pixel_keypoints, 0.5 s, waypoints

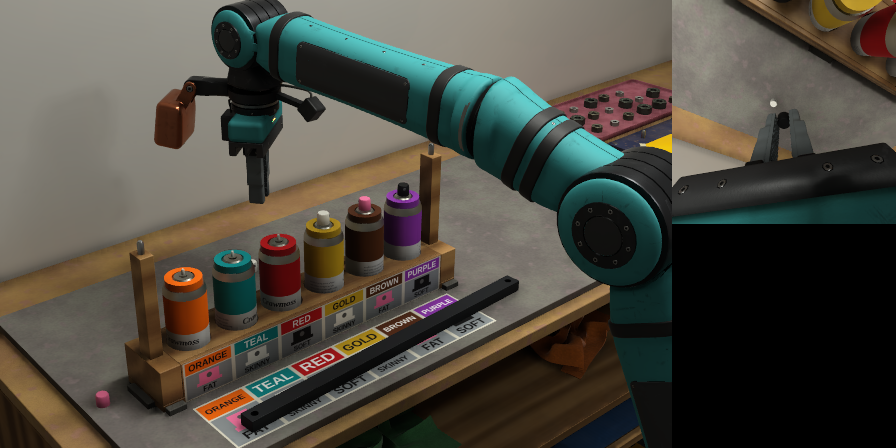R -106 -46 1406, 1 90 45, -19 44 -88, 15. Base. Camera 738, -1 -90 -44

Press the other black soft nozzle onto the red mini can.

R434339398440469398436478406 B500500500
